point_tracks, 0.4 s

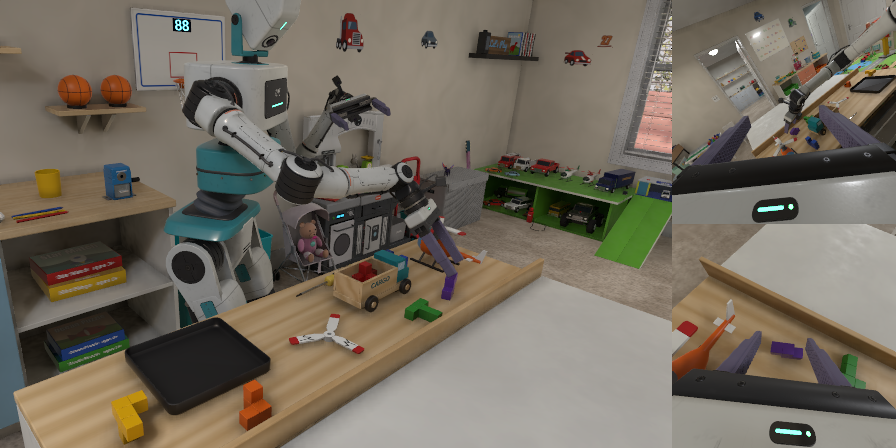R 295 100 1230, 55 84 3, -40 29 -87, 83. L 93 -322 1498, 31 44 -84, -92 35 -16, 128. Base. Camera 574, 6 -94 -34
0: (426.9, 222.7, 1.227)
1: (456.6, 255.6, 1.275)
2: (448.7, 270.6, 1.186)
10: (352.1, 107.9, 1.599)
11: (343.2, 125.3, 1.486)
12: (387.5, 109.8, 1.509)
base: (0.000, 0.000, 0.000)

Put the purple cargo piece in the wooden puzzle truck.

0: (425.8, 230.1, 1.233)
1: (454.3, 264.5, 1.270)
2: (448.8, 275.7, 1.205)
